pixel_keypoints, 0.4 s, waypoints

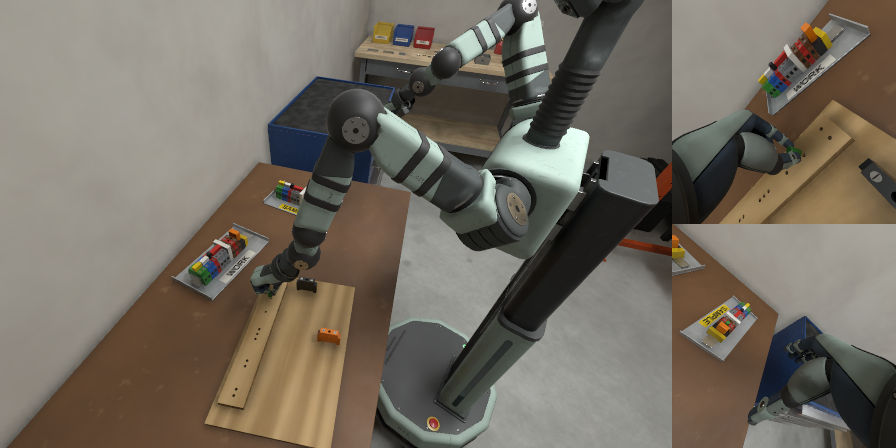R 128 -271 956, -5 74 68, -82 -42 40, 81, tips 13 -10 103, 18 89 104, 3 89 105, -11 90 102. L -168 169 786, -4 74 67, 99 14 -9, 1, tips 12 -30 105, 13 -49 106, 6 -37 57, -8 -34 51. Base. Camera 718, 5 -74 -68

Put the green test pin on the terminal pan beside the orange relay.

R546308500 L413510520421561518416559518t501491498i501509497m500499497r500499498 B500500500
